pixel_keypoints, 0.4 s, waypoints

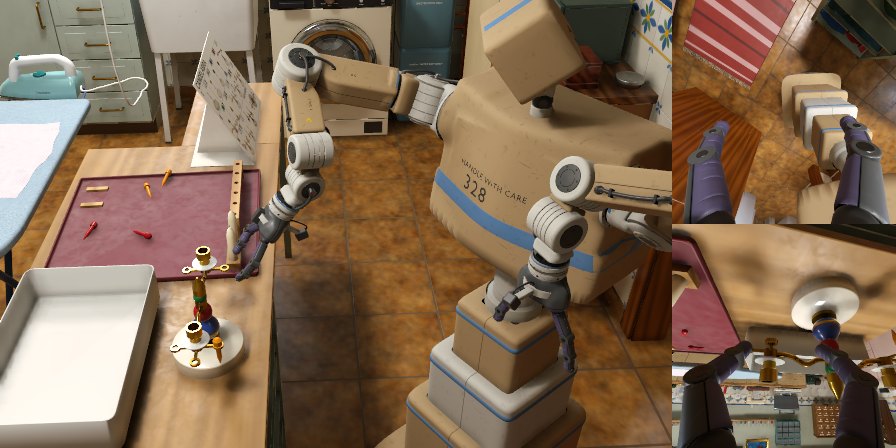R -203 80 1500, -60 71 36, 18 57 -80, 74, tips 0 -46 146, 0 45 146. L 330 192 1192, 1 81 58, -61 -46 65, 126, tips 0 75 146, 0 -74 147. Base. Camera 1894, -1 -81 -58

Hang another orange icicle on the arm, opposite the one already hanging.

R436456585412498588414535589t500500500i500500500 L706587501662633501730706500 B500500500
